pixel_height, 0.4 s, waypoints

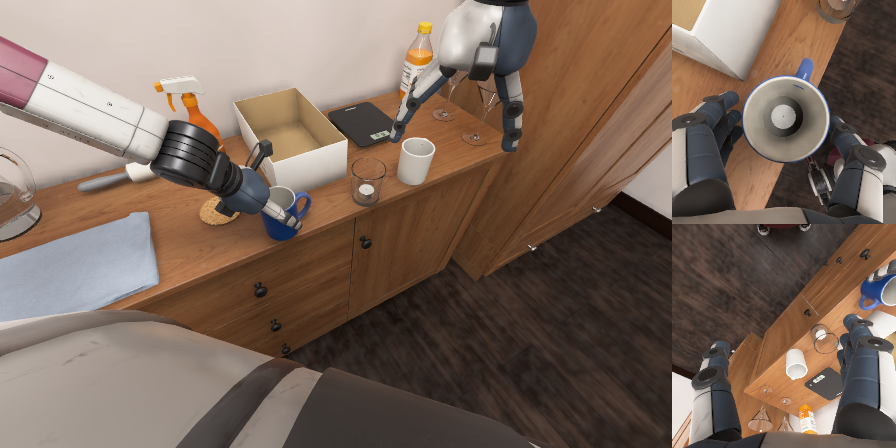R 159 220 349, 0 100 0, -96 0 28, 126, tips 0 -75 145, 23 74 147, 0 74 147, -23 74 147. L -127 444 412, 33 86 37, 75 0 -66, 100, tips 0 60 145, 23 -58 147, 0 -58 147, -23 -58 147. Camera 514, 0 77 64, 100 0 0

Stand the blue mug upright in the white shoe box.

R452130294 L275208070500500500468t500486500i500520499m500520499r500520499
